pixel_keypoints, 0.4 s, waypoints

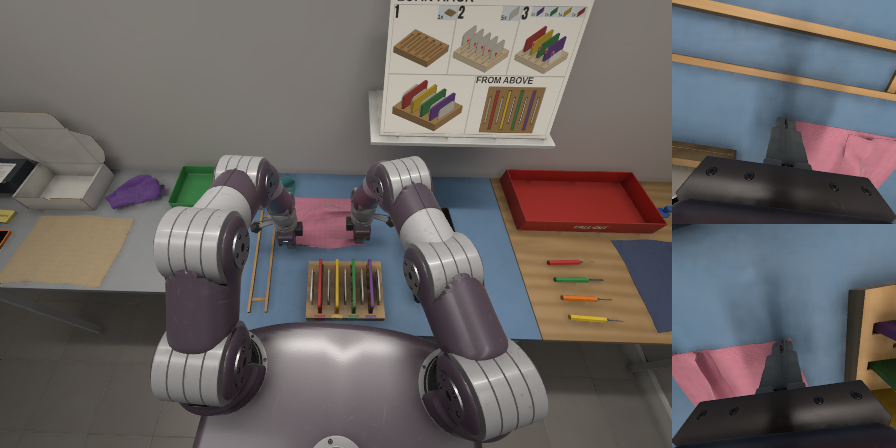R 77 50 984, 0 53 85, 1 85 -53, 3. L -146 66 972, 0 53 85, -1 -85 53, 2. Base. Head 5 57. Camera 1676, 0 -54 -84

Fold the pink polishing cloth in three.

R525493464522516471522530465 L447500463453524470453537464 B500500500 E501500
